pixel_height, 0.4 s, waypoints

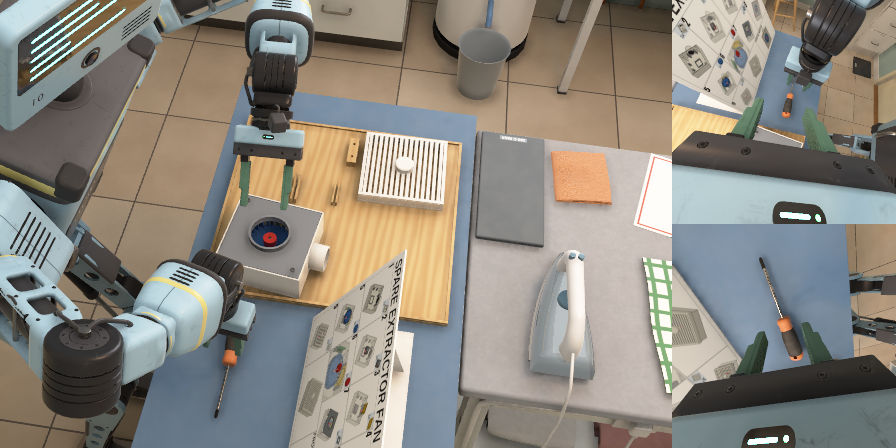R -145 1338 751, -1 100 -1, -96 0 27, 48. L -75 1135 908, -7 71 -70, -100 -1 9, 56. Base. Camera 1434, 3 80 60, 100 -4 0

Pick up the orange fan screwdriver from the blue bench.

R228346062500487500500 L263200298500500500500 B500500500
